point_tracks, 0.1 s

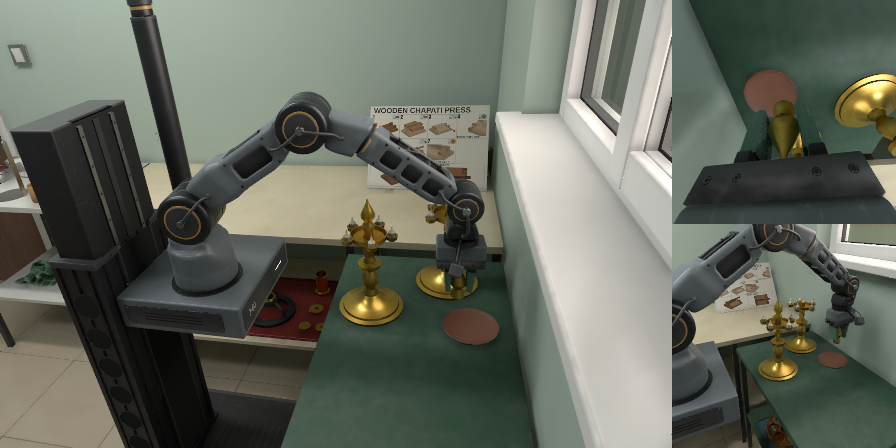R 258 124 1008, 6 88 47, -99 -1 14, 33. Base. Camera 757, -6 -88 -47
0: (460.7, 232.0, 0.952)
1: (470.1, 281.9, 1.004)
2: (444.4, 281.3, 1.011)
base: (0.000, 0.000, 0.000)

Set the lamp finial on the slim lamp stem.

0: (455.7, 208.1, 0.970)
1: (457.3, 258.0, 1.026)
2: (447.8, 258.4, 1.027)
